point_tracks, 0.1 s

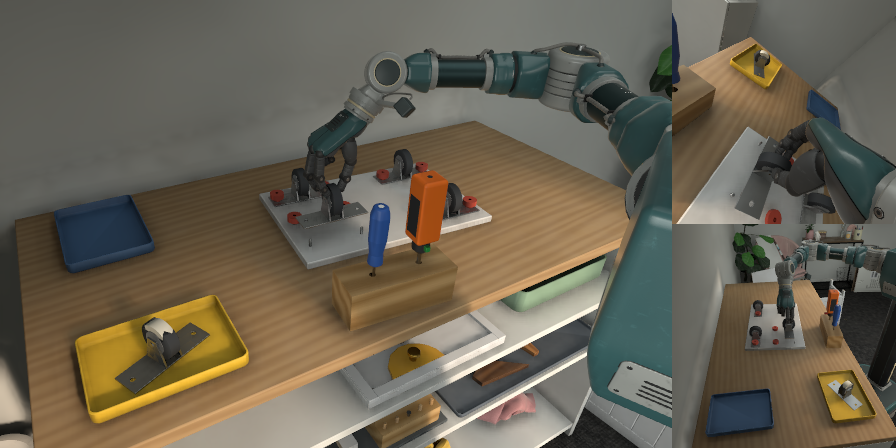R -7 -68 926, -2 84 54, -91 21 -37, 16, tips 15 31 124, 23 61 125, 6 62 125, -10 42 56, -22 42 51. Base. Camera 557, 3 -84 -54
0: (332.2, 124.4, 0.861)
1: (340.0, 184.2, 0.933)
2: (322.3, 187.9, 0.920)
3: (0.015, 0.031, 0.124)
4: (0.023, 0.061, 0.125)
5: (0.006, 0.062, 0.125)
6: (-0.010, 0.042, 0.056)
7: (-0.022, 0.042, 0.051)
base: (0.000, 0.000, 0.000)

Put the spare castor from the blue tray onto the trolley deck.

0: (335.9, 133.1, 0.851)
1: (339.9, 193.7, 0.920)
2: (329.3, 196.0, 0.912)
3: (0.017, 0.048, 0.118)
4: (0.022, 0.051, 0.122)
5: (0.006, 0.053, 0.121)
6: (-0.011, 0.042, 0.056)
